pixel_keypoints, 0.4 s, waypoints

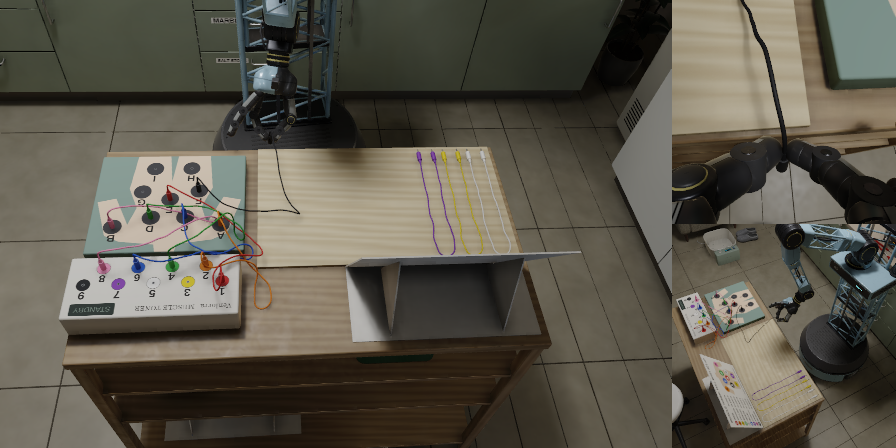R -176 -243 1604, -14 95 28, -99 -13 -7, 1, tips 0 -13 176, 30 98 175, 0 11 178, -30 103 173. Base. Camera 1970, 6 -60 -80

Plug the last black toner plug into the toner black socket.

R432263449430335450424335450t500507497i500499500m500489495r500494503 B500500500
